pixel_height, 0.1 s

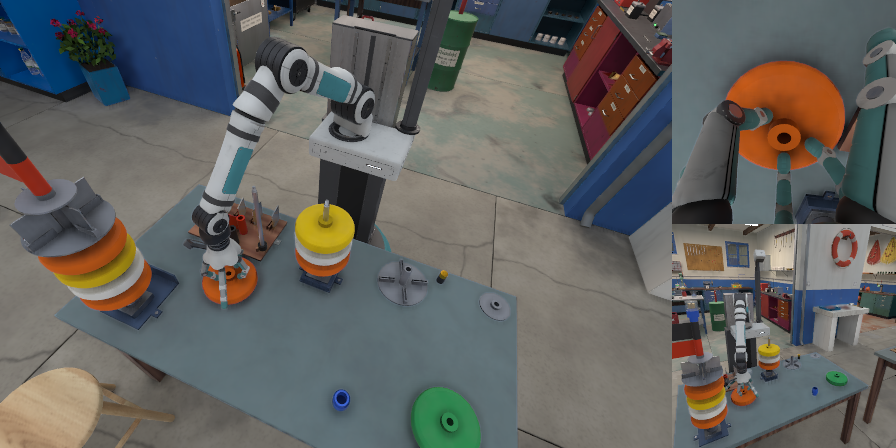R -268 854 542, 0 100 0, 90 0 44, 55, tips 0 -35 147, 113 -37 129, 21 29 147, -21 29 147, -113 -36 129. Base. Camera 913, 6 74 67, 100 -8 0

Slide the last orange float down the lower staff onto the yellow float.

R228272058500500500485t500508500i500500500m495493500r505493500l500500501 B500500500
